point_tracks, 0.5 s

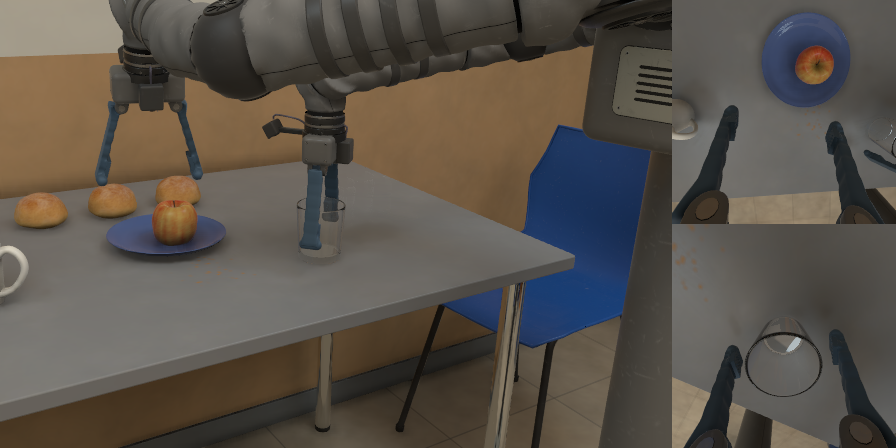R -23 6 1263, -3 94 33, 24 -32 92, 123. L -280 -77 1155, -9 87 48, 94 -9 34, 124. Camera 479, 4 -94 -33
0: (322.8, 155.9, 1.223)
1: (309.1, 241.7, 1.197)
2: (331.4, 213.5, 1.329)
10: (146.8, 95.7, 1.098)
11: (196.5, 168.7, 1.180)
12: (98.9, 174.8, 1.131)

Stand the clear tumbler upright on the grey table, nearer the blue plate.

0: (325.6, 135.1, 1.211)
1: (311.8, 221.3, 1.184)
2: (334.1, 194.9, 1.317)
